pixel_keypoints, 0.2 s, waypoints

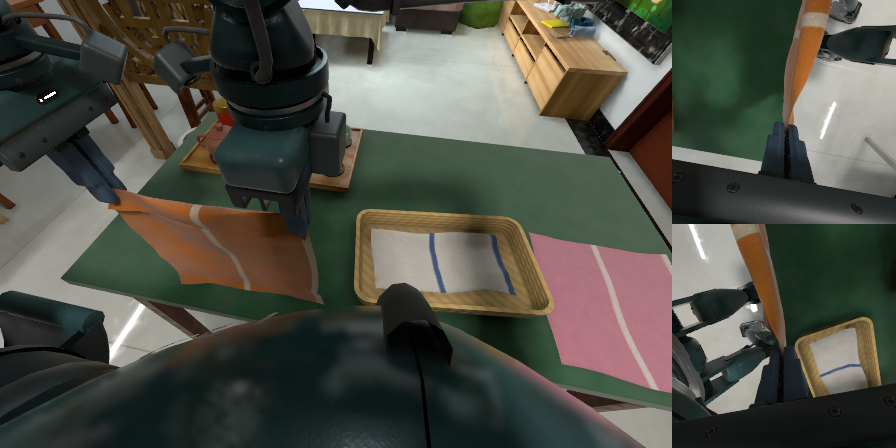R -39 -6 282, 1 62 79, 20 -77 60, 3. L -256 -40 307, 0 63 78, -20 76 -61, 3. Base. Head 12 52. Camera 456, 0 -62 -79

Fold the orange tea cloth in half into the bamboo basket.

R449321541461498524468468532 L186278533271452522287429529 B500500500
